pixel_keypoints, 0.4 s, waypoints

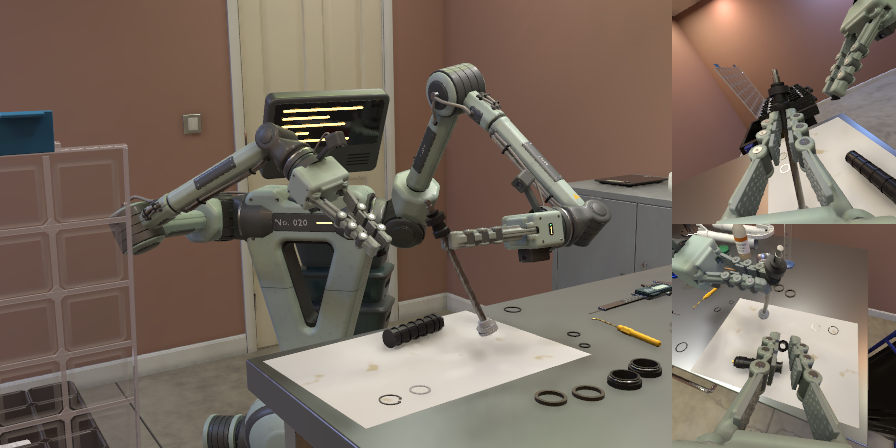R 57 25 1113, 63 66 -41, -73 32 -60, 13. L 173 23 1059, -90 10 -41, -41 6 91, 9. Camera 402, -3 -98 -19

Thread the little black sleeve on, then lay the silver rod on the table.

R497399490556450473547458482 L685510500615523496622522504
